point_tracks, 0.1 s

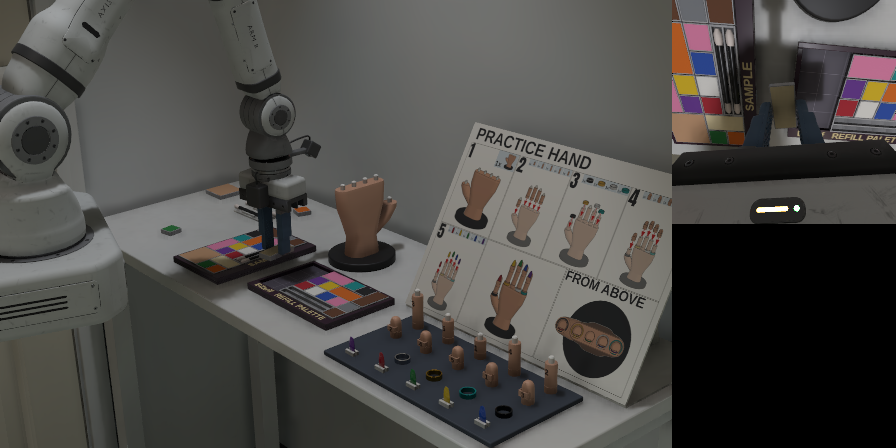R -99 32 1840, 4 93 36, 74 21 -63, 27. Base. Camera 737, -4 -93 -35
0: (270.6, 173.7, 1.797)
1: (264.9, 239.5, 1.855)
2: (285.2, 245.9, 1.825)
base: (0.000, 0.000, 0.000)

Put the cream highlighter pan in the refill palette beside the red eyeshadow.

0: (278.9, 186.4, 1.755)
1: (274.8, 252.9, 1.815)
2: (291.9, 260.6, 1.782)
